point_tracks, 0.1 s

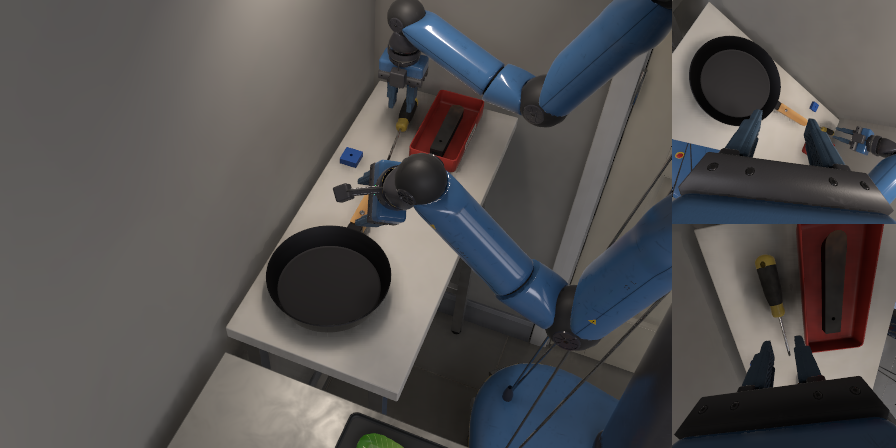R 143 -265 1743, 2 64 77, 93 27 -25, 30. L 52 -38 1358, -31 12 94, 7 -99 15, 60. Camera 1279, -2 -64 -77
0: (403.0, 57.4, 1.651)
1: (389.7, 98.8, 1.749)
2: (411.6, 104.2, 1.737)
10: (392.3, 189.7, 1.245)
11: (366.7, 177.7, 1.364)
12: (363.9, 224.1, 1.352)

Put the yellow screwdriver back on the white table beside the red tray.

done
